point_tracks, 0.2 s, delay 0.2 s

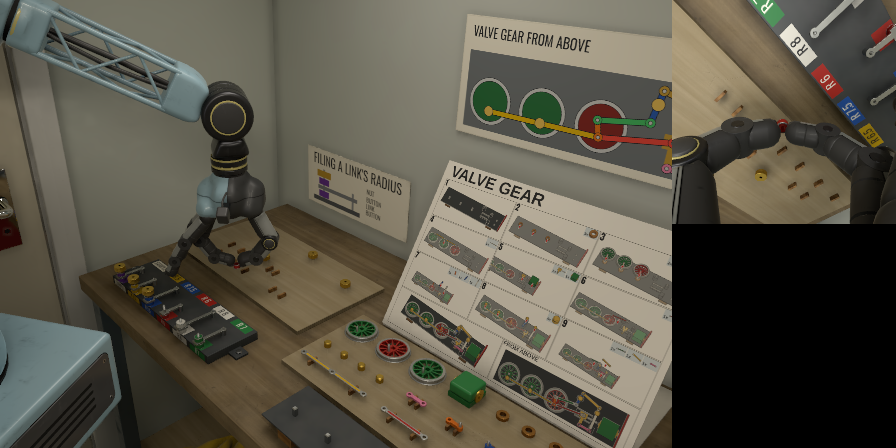R -179 70 1079, -1 90 44, -100 -3 3, 4, tips 0 -15 158, 30 107 170, 0 11 161, -30 107 170. Base. Camera 612, 1 -90 -44
0: (230.9, 200.6, 1.026)
1: (241.6, 262.2, 1.079)
2: (228.5, 261.8, 1.079)
3: (0.000, -0.015, 0.158)
4: (0.030, 0.107, 0.170)
5: (0.000, 0.011, 0.161)
6: (-0.030, 0.107, 0.170)
base: (0.000, 0.000, 0.000)

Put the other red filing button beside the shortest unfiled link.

0: (175.0, 215.1, 0.973)
1: (188.0, 279.4, 1.025)
2: (176.1, 279.0, 1.025)
3: (0.000, -0.012, 0.156)
4: (0.030, 0.107, 0.169)
5: (0.000, 0.007, 0.158)
6: (-0.030, 0.105, 0.171)
base: (0.000, 0.000, -0.001)
